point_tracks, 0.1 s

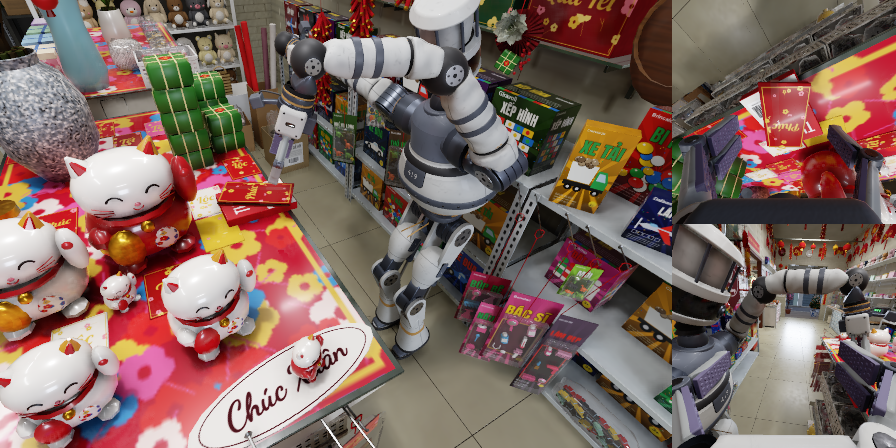R -22 -395 906, 55 60 -58, -83 31 -46, 120. L -129 -127 761, -36 71 60, 1 65 -76, 105. Camera 504, 1 -76 -65
0: (303.4, 55.2, 0.976)
1: (348.4, 67.4, 0.938)
2: (302.7, 73.0, 0.873)
10: (291.3, 115.1, 0.689)
11: (271.9, 180.8, 0.714)
12: (279.0, 150.6, 0.809)

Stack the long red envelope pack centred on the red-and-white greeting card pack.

0: (303.4, 55.3, 0.976)
1: (348.4, 67.5, 0.938)
2: (302.7, 73.1, 0.873)
10: (301.8, 102.2, 0.674)
11: (282.1, 169.9, 0.699)
12: (288.1, 140.4, 0.794)
